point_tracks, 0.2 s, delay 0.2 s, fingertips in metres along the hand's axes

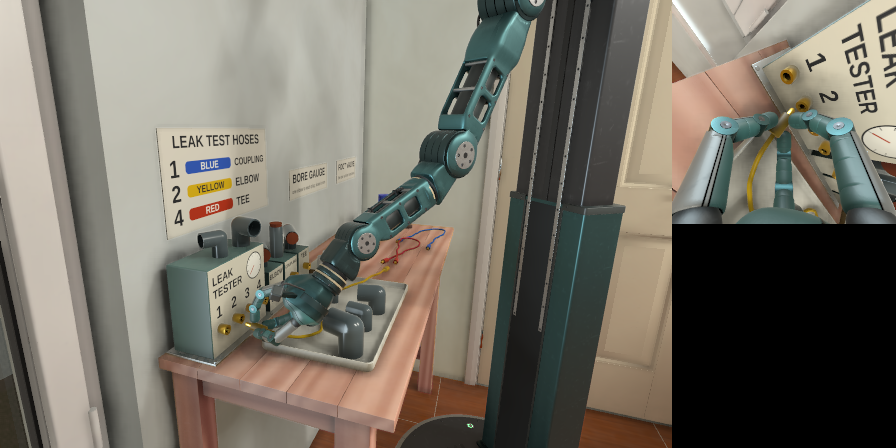R -141 190 729, -79 50 36, -3 -61 79, 16, tips 0 -17 150, 13 8 150, -14 8 150. Base. Camera 1211, 1 -97 -24
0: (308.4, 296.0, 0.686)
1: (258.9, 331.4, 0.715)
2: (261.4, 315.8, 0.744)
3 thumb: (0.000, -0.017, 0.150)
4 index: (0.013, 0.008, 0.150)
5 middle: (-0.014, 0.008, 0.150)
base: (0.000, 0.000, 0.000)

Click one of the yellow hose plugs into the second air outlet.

0: (306.3, 294.3, 0.686)
1: (258.0, 326.4, 0.723)
2: (259.3, 317.8, 0.739)
3 thumb: (0.000, -0.001, 0.143)
4 index: (-0.005, -0.003, 0.138)
5 middle: (0.004, -0.002, 0.139)
